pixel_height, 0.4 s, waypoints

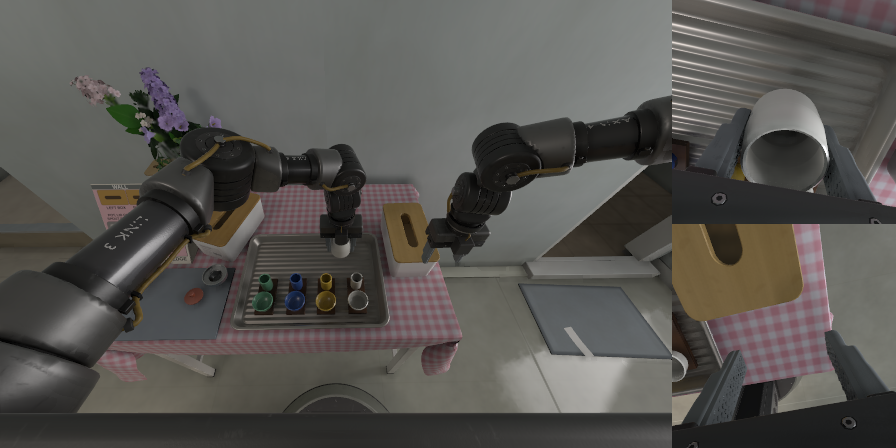R 257 510 323, 0 100 0, 100 0 4, 68. L 14 602 418, 0 100 0, 100 0 0, 56. Base. Head 0 50. Camera 671, 0 77 64, 100 0 0

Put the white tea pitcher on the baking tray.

R441256162 L339251042500500500490 B500500500 E500500
